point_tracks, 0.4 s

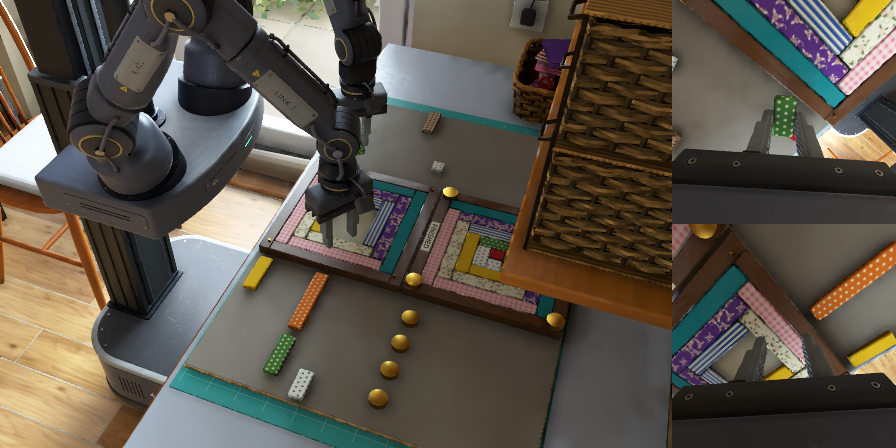R 7 19 1244, 1 71 70, -84 39 -38, 40. L 43 -174 1438, 1 71 70, -97 17 -16, 24. Camera 1716, -1 -71 -70
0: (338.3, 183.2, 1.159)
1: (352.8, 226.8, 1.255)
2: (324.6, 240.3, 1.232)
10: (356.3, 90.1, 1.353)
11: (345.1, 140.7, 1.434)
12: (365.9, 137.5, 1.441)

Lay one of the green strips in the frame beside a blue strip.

0: (323.5, 225.7, 1.088)
1: (342.4, 272.7, 1.178)
2: (307.6, 279.9, 1.167)
10: (348.0, 106.0, 1.316)
11: (343.4, 157.3, 1.396)
12: (351.9, 153.8, 1.404)
